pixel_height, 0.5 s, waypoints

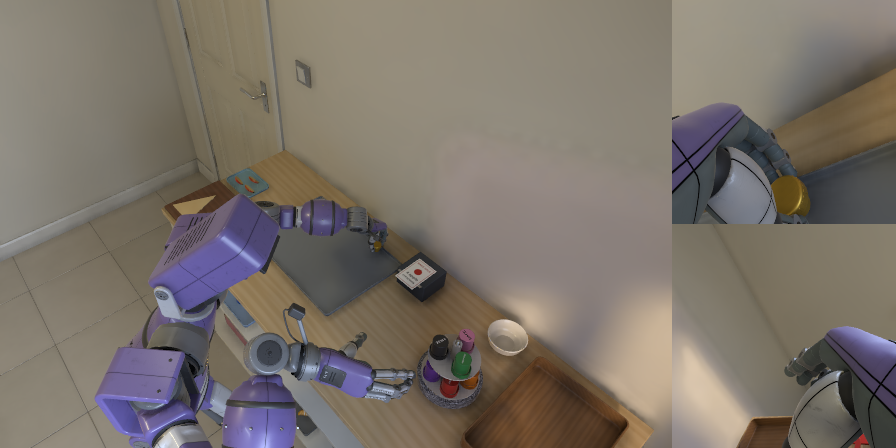R 72 808 488, 66 49 57, 67 -4 -74, 96, tips 15 -12 123, 21 106 124, 4 106 125, -13 107 122. L 118 1283 1221, -1 100 0, -62 0 -78, 30, tips 16 -23 124, 23 -68 125, 6 -68 125, -10 -41 62. Base. Camera 1324, -1 69 72, 100 2 0

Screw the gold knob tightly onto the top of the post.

R383356517500500500500 L387245116500514500485t501486497i500506499m500508498r500499495 B500500500
